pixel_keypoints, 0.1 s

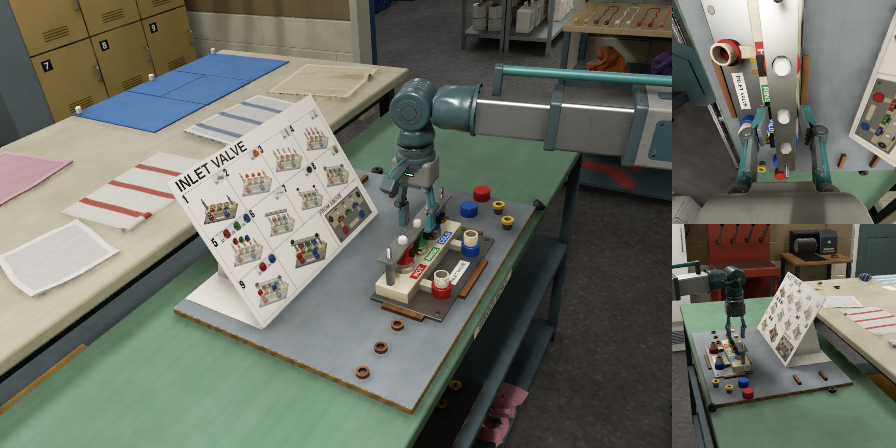R 151 -7 1074, 9 84 54, -84 -22 49, 40. Camera 709, -9 -84 -54

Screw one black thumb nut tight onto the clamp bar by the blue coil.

R578398494595490493563479496
